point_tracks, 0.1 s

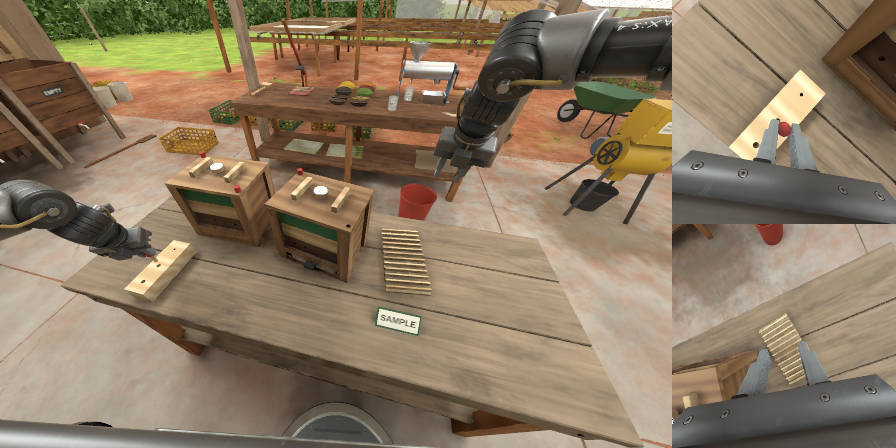R 290 -129 580, 8 43 90, 91 33 -24, 40. L -566 85 671, -10 41 91, 96 -19 19, 16. Base. Head 3 45. Camera 1479, 0 -71 -71
0: (468.0, 137.5, 0.472)
1: (435.3, 170.2, 0.587)
2: (459.1, 176.6, 0.573)
10: (113.8, 237.4, 0.561)
11: (152.6, 250.0, 0.674)
12: (139.0, 252.6, 0.667)
base: (0.000, 0.000, 0.000)
head: (0.050, 0.785)

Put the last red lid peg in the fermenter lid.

0: (468.1, 137.5, 0.472)
1: (435.4, 170.2, 0.588)
2: (459.2, 176.6, 0.573)
10: (115.3, 225.2, 0.530)
11: (153.3, 241.5, 0.641)
12: (145.4, 242.6, 0.638)
